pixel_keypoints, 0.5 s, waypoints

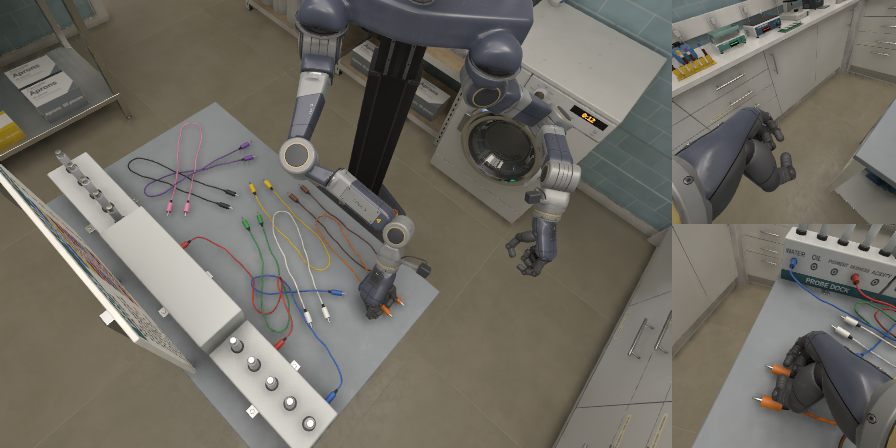R 129 229 1011, 27 66 70, -75 60 -28, 5, tips 18 32 106, 18 62 108, 6 44 74, -10 40 66, -22 39 60. L 452 99 968, -48 55 68, -38 -83 40, 9, tips 17 -30 106, 18 -65 108, 7 -43 74, -10 -40 66, -21 -39 60. Base. Camera 982, 10 -47 -88

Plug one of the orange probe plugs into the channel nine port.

R538590504549624503545630505t500505498i502491497m500500498r500500498l501500498 L715520500671547501679566498t500500500i500500500m500500500r500500500l500500500 B500500500
